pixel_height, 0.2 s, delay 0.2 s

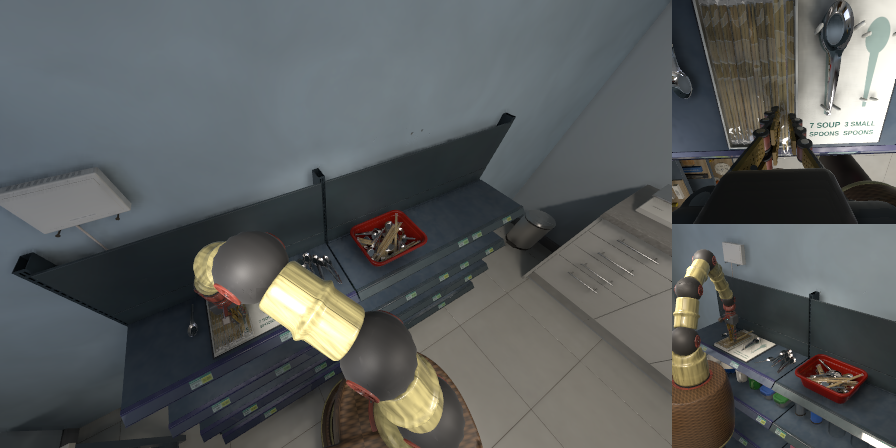R -370 889 310, 0 100 0, 88 0 47, 12. Base. Camera 956, 0 75 66, 100 -1 0

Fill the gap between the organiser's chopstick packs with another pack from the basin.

R241316044499500500488 B500500500
